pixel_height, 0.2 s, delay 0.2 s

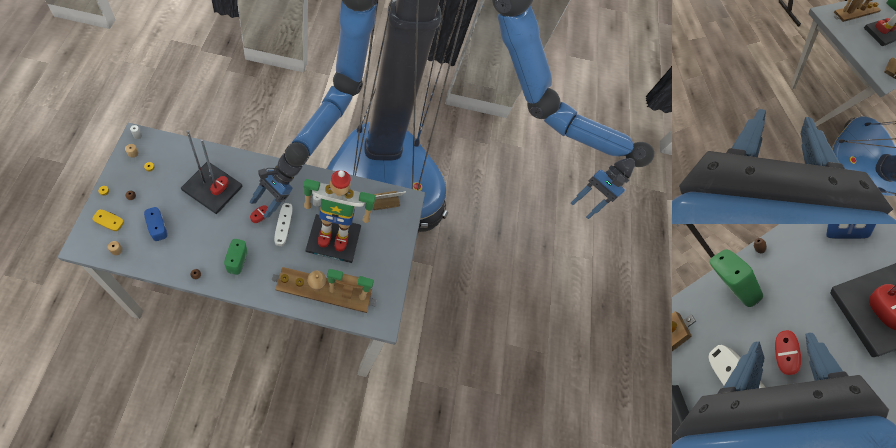R -165 1581 846, -53 70 -49, -68 0 73, 60. L 852 1442 796, -55 69 -46, -64 0 77, 51. Base. Camera 1637, 5 89 45, 100 -5 0

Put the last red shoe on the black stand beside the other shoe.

R260207048500500500500 L581207196 B500500500
